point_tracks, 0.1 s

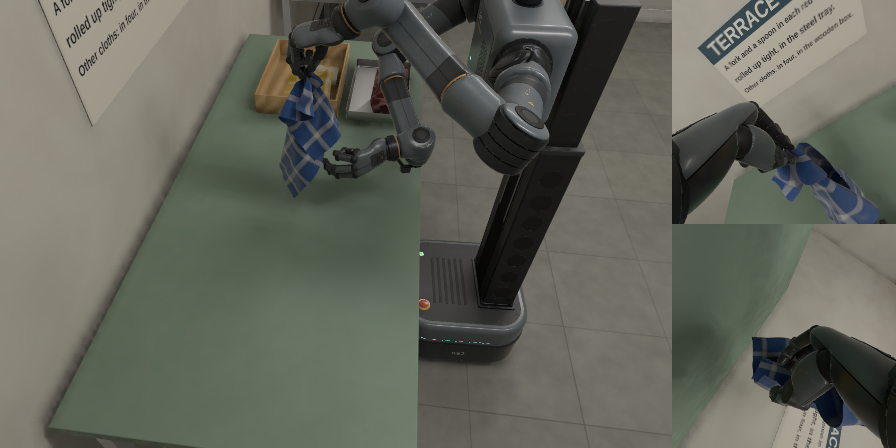R -6 -164 1270, -88 -21 43, -45 65 -61, 34, tips 17 22 124, 26 72 124, 6 72 124, -13 40 66. L -67 -325 1047, -21 59 78, 97 21 11, 0, tips 16 -37 125, 24 -51 125, 6 -49 126, -14 -43 56. Base. Camera 963, 1 -68 -73
0: (375.5, 166.2, 1.219)
1: (337.2, 152.6, 1.287)
2: (327.6, 164.6, 1.254)
3: (0.017, 0.022, 0.124)
4: (0.026, 0.072, 0.124)
5: (0.006, 0.072, 0.124)
6: (-0.013, 0.040, 0.066)
10: (313.3, 16.2, 0.953)
11: (307.7, 69.4, 1.048)
12: (298.4, 67.1, 1.046)
13: (0.016, -0.037, 0.125)
14: (0.024, -0.051, 0.125)
15: (0.006, -0.049, 0.126)
16: (-0.014, -0.043, 0.056)
base: (0.000, 0.000, 0.000)

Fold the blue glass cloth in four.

0: (375.0, 166.1, 1.220)
1: (336.8, 152.4, 1.288)
2: (327.1, 164.5, 1.255)
3: (0.017, 0.021, 0.124)
10: (313.3, 16.1, 0.953)
11: (307.8, 69.4, 1.048)
12: (298.3, 67.0, 1.046)
13: (0.019, -0.061, 0.116)
14: (0.023, -0.038, 0.120)
15: (0.006, -0.038, 0.120)
16: (-0.013, -0.042, 0.057)
